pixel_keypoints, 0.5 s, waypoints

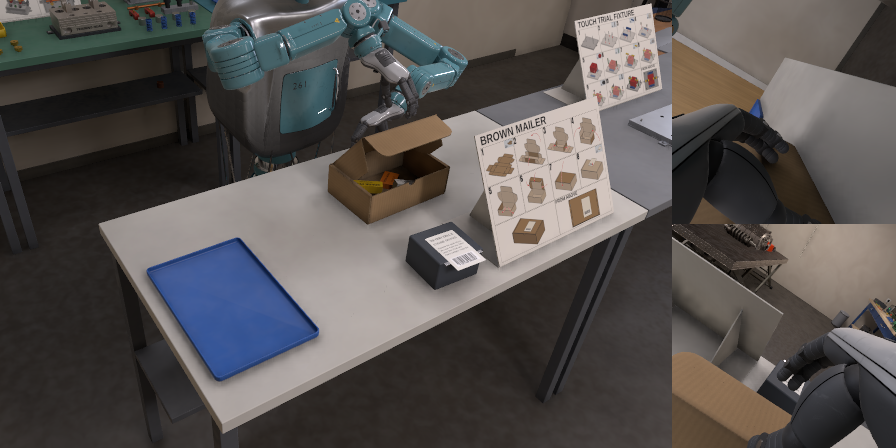R 146 -269 1435, 19 78 60, 59 40 -71, 61, tips 15 9 124, 21 84 125, 4 85 125. L 87 -188 1655, -14 94 31, 83 -6 55, 73, tips 15 -3 124, 21 -91 125, 4 -91 125. Base. Camera 905, 6 -80 -60

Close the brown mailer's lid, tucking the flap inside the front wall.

R564289509555344515579367517t500499500i500500500m500500500 L542326500547394499522393501t500500500i500500500m499500500 B500500500
